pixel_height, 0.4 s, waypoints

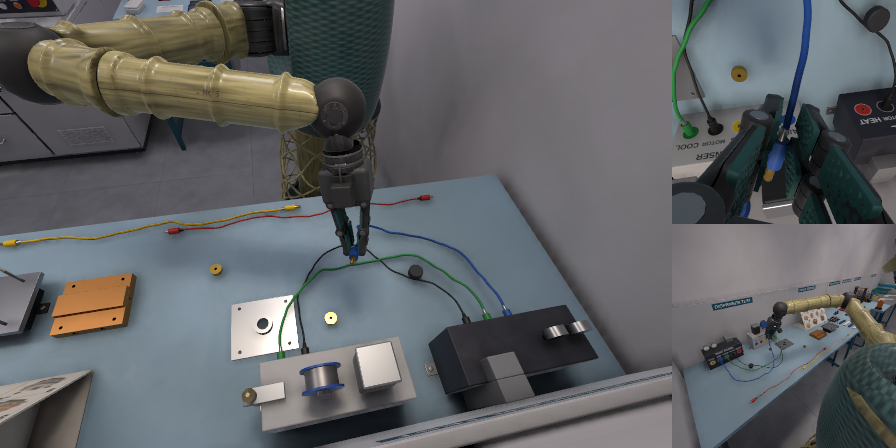R 51 481 297, 18 89 -42, 96 -25 -13, 14. Base. Camera 692, 3 82 57, 100 -3 0

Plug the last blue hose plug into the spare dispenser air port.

R367282124532464525487 B500500500
